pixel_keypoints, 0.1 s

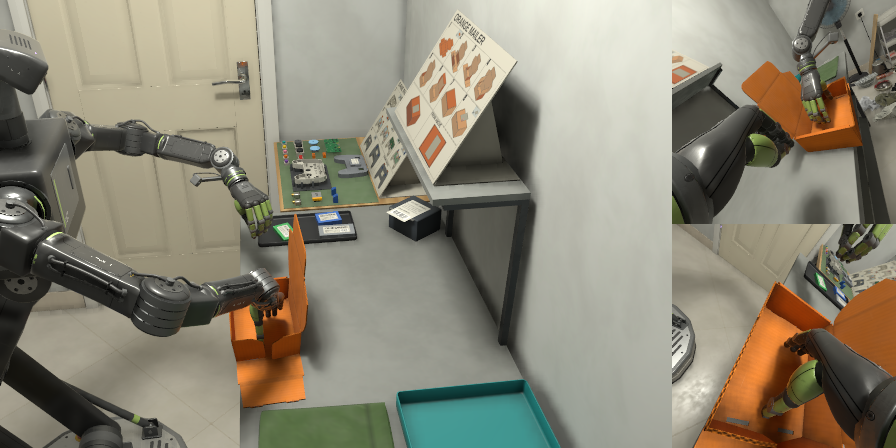R -180 253 1634, 1 87 50, -4 -50 87, 96, tips 15 -11 123, 21 104 125, 4 104 125, -13 104 122, -28 103 103. L -215 23 1767, 24 95 18, -52 -3 86, 0, tips 14 -48 122, 22 -51 126, 5 -50 125, -12 -51 122, -27 -53 109. Base. Camera 1850, -1 -86 -52

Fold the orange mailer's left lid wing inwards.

R423599504426681504428636504t500501500i500500500m500500500r500499500l500500500 L406446500417511500420512500t506475486i497518491m500507496r500499500l500499500 B500500500
